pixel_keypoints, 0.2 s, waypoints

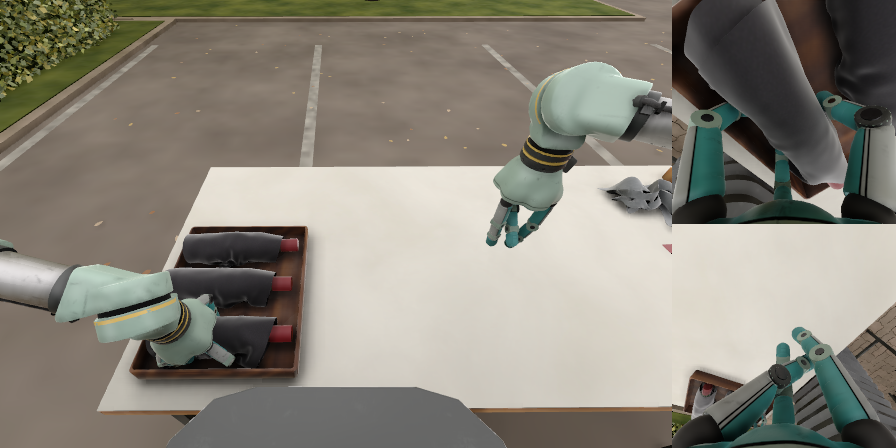R 295 14 559, 0 70 71, 1 71 -70, 30, tips 0 34 130, 13 13 155, -16 8 156. L -229 213 565, 0 51 86, 0 -86 51, 67, tips 0 47 147, 30 -24 146, -33 -23 146. Base. Head 0 45. Camera 1397, 0 -71 -71

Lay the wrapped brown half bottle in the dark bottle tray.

R693429500658494503670528497t500500500i500500500m500500500 L344654501378634507366722495t500495500i518502500m487500500 B500500500 E500500
